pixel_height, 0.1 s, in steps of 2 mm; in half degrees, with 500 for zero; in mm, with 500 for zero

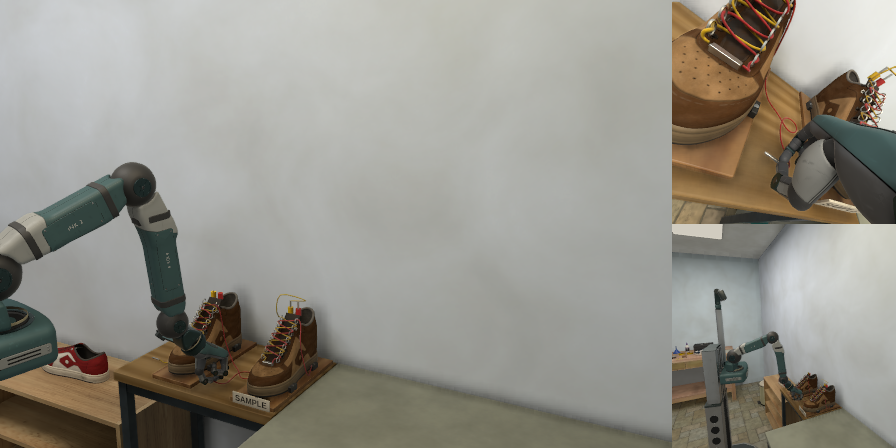R -316 859 1657, 0 100 0, 75 0 66, 0, tips 18 39 106, 19 52 108, 7 44 65. Camera 876, 0 25 97, 100 0 0

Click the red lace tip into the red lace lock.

R215363034501491491500t501511494i502489493m500501498
